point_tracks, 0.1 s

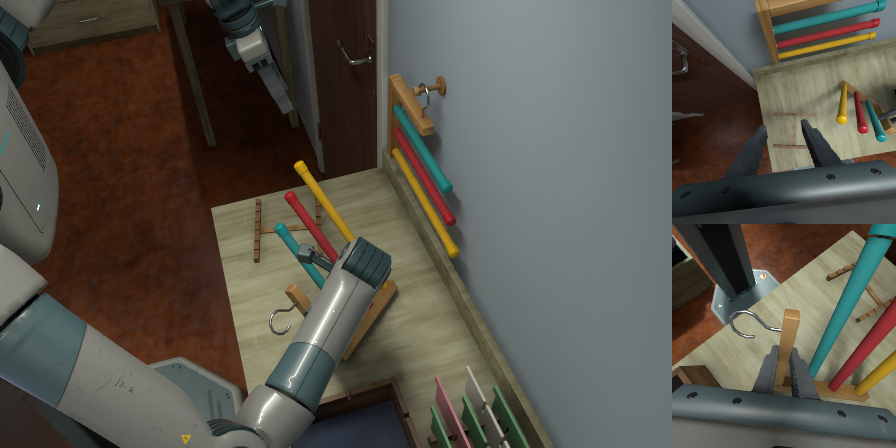R -41 178 1089, -32 44 84, 55 -63 54, 19. L -107 -257 1139, 34 57 75, 23 72 -65, 60. Base. Camera 1029, -6 -67 -74
0: (333.7, 294.9, 0.988)
1: (307.8, 323.3, 1.078)
2: (319.4, 308.5, 1.100)
10: (255.3, 47.2, 1.050)
11: (285.2, 106.8, 1.113)
12: (278.5, 84.0, 1.165)
base: (0.000, 0.000, 0.000)

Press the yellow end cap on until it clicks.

0: (334.4, 286.0, 1.002)
1: (318.7, 318.4, 1.093)
2: (323.2, 310.3, 1.105)
10: (246.4, 40.4, 1.083)
11: (279.7, 96.2, 1.148)
12: (270.0, 75.4, 1.200)
